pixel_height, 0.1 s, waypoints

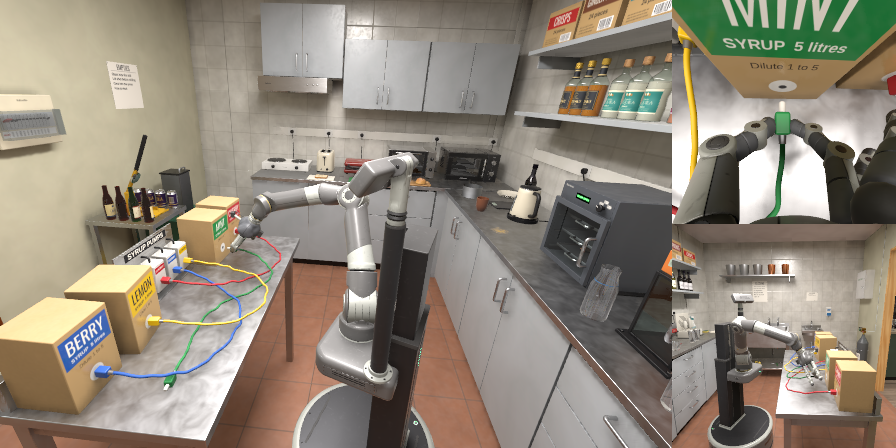R -435 663 1318, -56 82 14, 18 -4 98, 14, tips 0 -22 175, 30 126 155, 0 16 178, -30 121 160. Base. Camera 736, 2 37 93, 100 -4 0

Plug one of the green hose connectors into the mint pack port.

R234245072499501500486t500535482i500500500m500451467r500505495 B500500500
